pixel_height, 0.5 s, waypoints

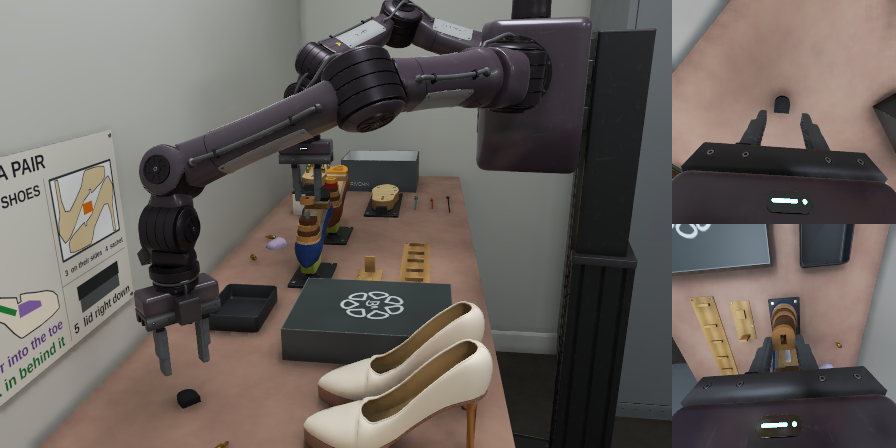R -68 301 1203, 0 100 0, -99 0 15, 31. L -236 437 751, 0 100 0, 80 0 60, 49. Base. Camera 507, -1 29 96, 100 2 0

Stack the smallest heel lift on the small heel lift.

R307194206500500500492 L183362065500500500500 B500500500
